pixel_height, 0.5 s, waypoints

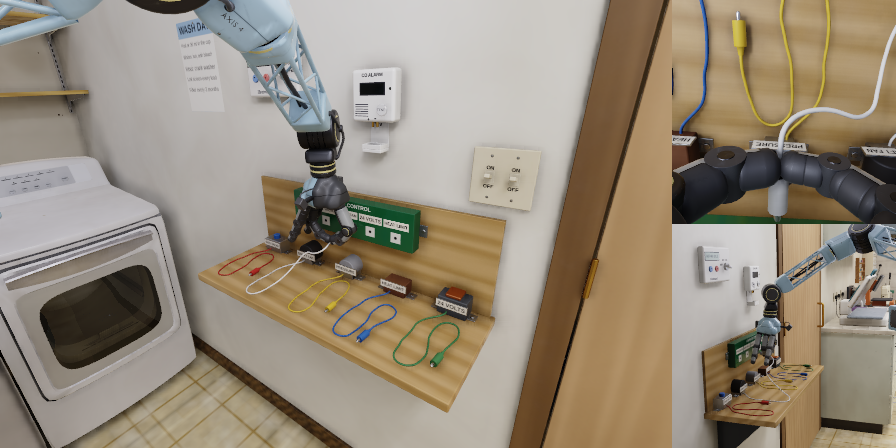R -29 367 783, 4 100 6, -80 0 60, 0, tips 0 -14 158, 30 105 172, 0 7 161, -30 101 174. Camera 504, -1 38 93, 100 4 0

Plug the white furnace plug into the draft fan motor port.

R331239139500500500500t500509495i500503498m500486491r500507495
